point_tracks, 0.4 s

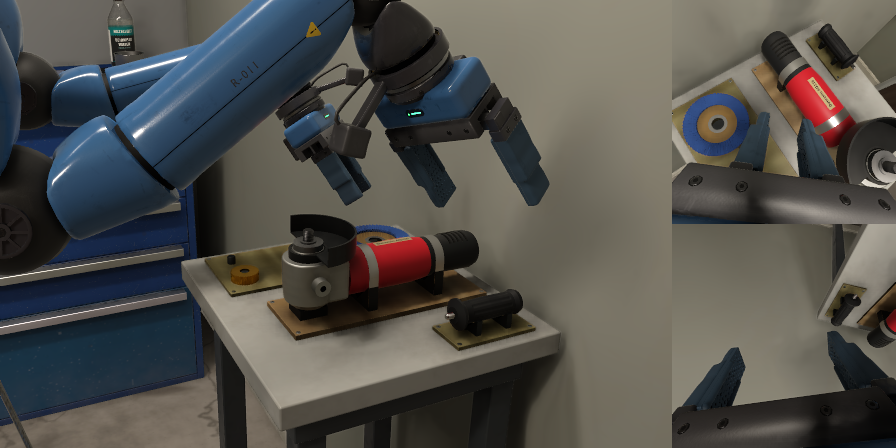R 136 -34 649, 53 71 46, -65 0 76, 94. L 27 -49 1004, 55 83 12, -31 33 -89, 33. Base. Camera 449, 2 -93 -36
0: (421.3, 81.6, 0.594)
1: (537.6, 184.0, 0.606)
2: (436.4, 188.4, 0.692)
10: (307.0, 117.0, 0.990)
11: (348.3, 194.0, 0.980)
12: (359.0, 183.2, 1.028)
base: (0.000, 0.000, 0.000)

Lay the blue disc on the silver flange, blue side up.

0: (421.3, 81.6, 0.594)
1: (537.5, 184.0, 0.606)
2: (436.4, 188.4, 0.692)
10: (318.0, 153.1, 1.058)
11: (361.4, 222.5, 1.045)
12: (370.8, 210.9, 1.093)
